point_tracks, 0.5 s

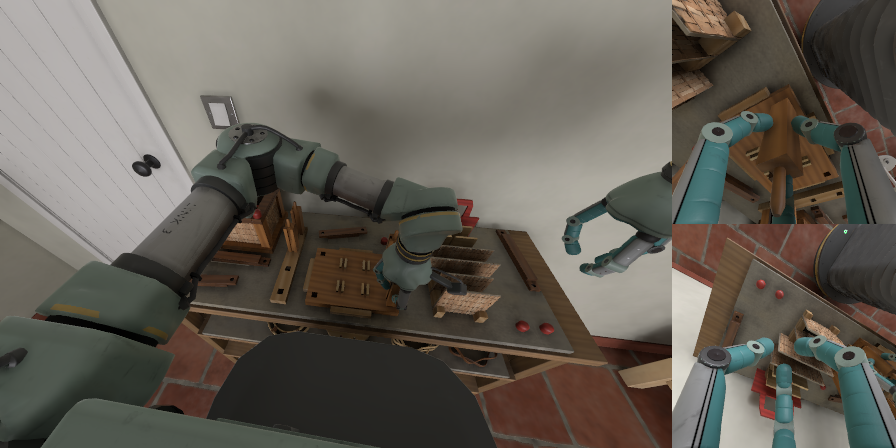R 417 56 367, 0 70 72, -99 -10 9, 26, tips 0 -21 146, 18 10 146, -18 10 146. L 132 146 496, 1 67 74, -12 74 -66, 24, tips 0 17 145, 19 -11 146, -18 -10 146. Base. Camera 569, 0 -70 -72
0: (667.0, 200.5, 0.281)
1: (604.8, 258.4, 0.365)
2: (574.1, 255.3, 0.369)
3: (0.000, -0.021, 0.146)
4: (0.018, 0.010, 0.146)
5: (-0.018, 0.010, 0.146)
10: (407.4, 259.2, 0.406)
11: (395.4, 298.4, 0.481)
12: (394.2, 280.0, 0.510)
13: (0.000, 0.017, 0.145)
14: (0.019, -0.011, 0.146)
15: (-0.018, -0.010, 0.146)
base: (0.000, 0.000, 0.000)

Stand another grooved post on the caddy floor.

0: (666.8, 200.4, 0.281)
1: (605.0, 258.4, 0.365)
2: (573.9, 255.3, 0.369)
4: (0.018, 0.011, 0.146)
5: (-0.018, 0.011, 0.146)
10: (405.5, 263.7, 0.417)
11: (393.8, 298.2, 0.496)
12: (393.0, 286.1, 0.515)
13: (0.000, 0.011, 0.143)
14: (0.003, -0.006, 0.139)
15: (-0.002, -0.005, 0.139)
